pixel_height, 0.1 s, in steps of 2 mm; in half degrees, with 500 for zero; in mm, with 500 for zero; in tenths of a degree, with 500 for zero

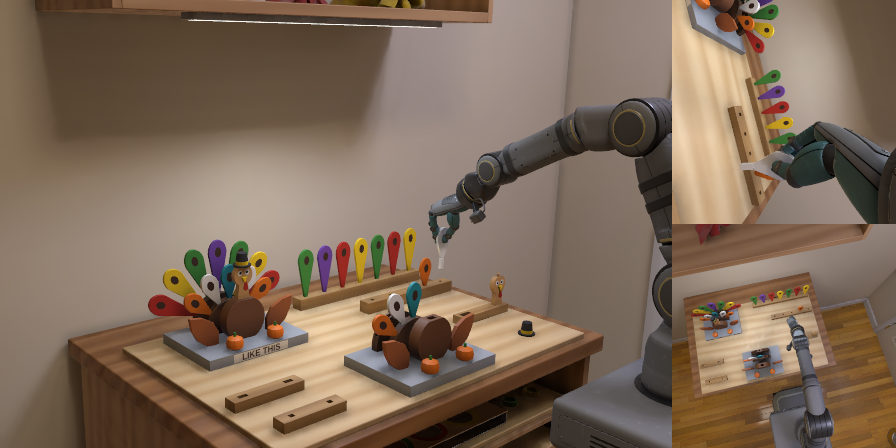R 233 401 1572, 12 91 39, -86 -10 50, 0, tips 15 40 102, 18 54 108, 3 49 106. Base. Camera 1464, 0 23 97, 100 -2 0

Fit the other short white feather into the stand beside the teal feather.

R444244536489500511501t501517490i499491498m501490495 B500500500
